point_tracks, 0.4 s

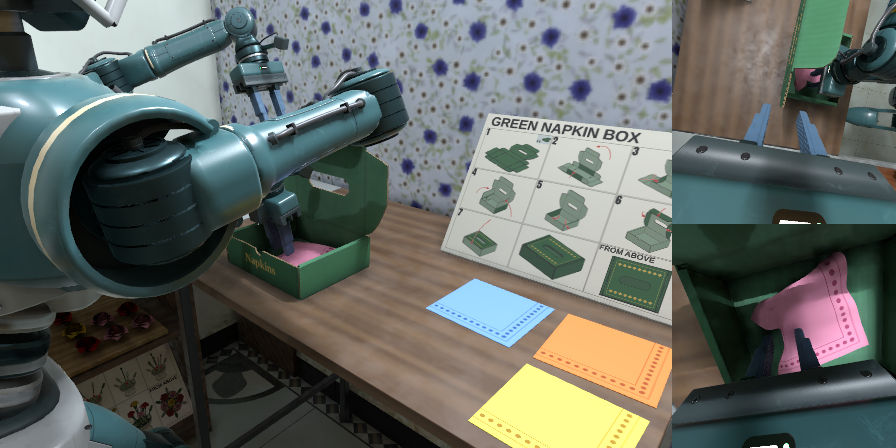R -107 44 958, 16 85 49, 72 24 -65, 30. L -131 -219 1020, 33 94 4, -71 27 -65, 37. Base. Camera 421, -1 -93 -37
0: (267.1, 191.5, 0.899)
1: (273.2, 241.5, 0.975)
2: (289.3, 248.3, 0.942)
10: (254.3, 65.6, 1.015)
11: (262.3, 121.6, 1.002)
12: (283.5, 118.0, 1.039)
base: (0.000, 0.000, 0.000)

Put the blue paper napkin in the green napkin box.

0: (267.9, 174.8, 0.886)
1: (269.4, 225.0, 0.972)
2: (295.6, 235.2, 0.919)
10: (254.3, 65.4, 1.015)
11: (262.4, 121.5, 1.002)
12: (283.6, 117.9, 1.039)
